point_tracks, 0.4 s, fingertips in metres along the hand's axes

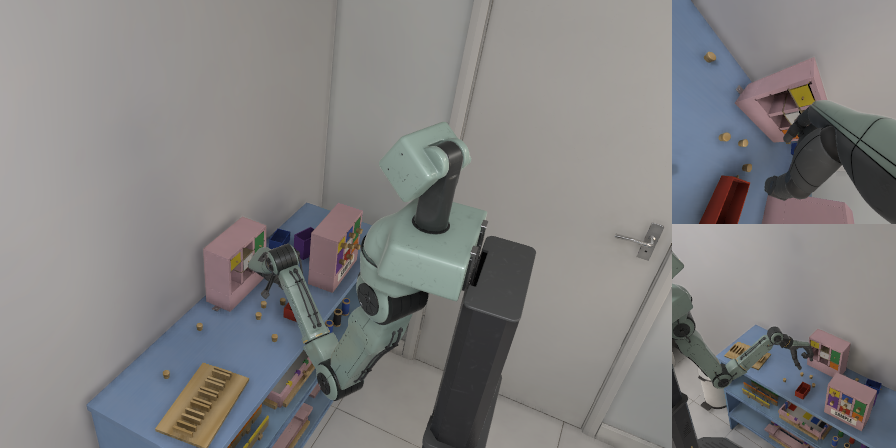R -196 171 1873, 24 49 84, -78 -42 46, 45, tips 19 12 149, 20 100 150, 8 53 90, -13 48 79. Base. Camera 1375, 8 -82 -57
0: (258.3, 261.5, 1.772)
1: (279.4, 283.3, 1.858)
2: (263.9, 273.7, 1.888)
3 thumb: (0.019, 0.012, 0.149)
4 index: (0.020, 0.100, 0.150)
5 middle: (0.008, 0.053, 0.090)
6 ring: (-0.013, 0.048, 0.079)
base: (0.000, 0.000, 0.000)

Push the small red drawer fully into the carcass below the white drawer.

0: (259.2, 260.5, 1.791)
1: (281.6, 286.5, 1.860)
2: (270.9, 274.6, 1.902)
6 ring: (-0.014, 0.049, 0.079)
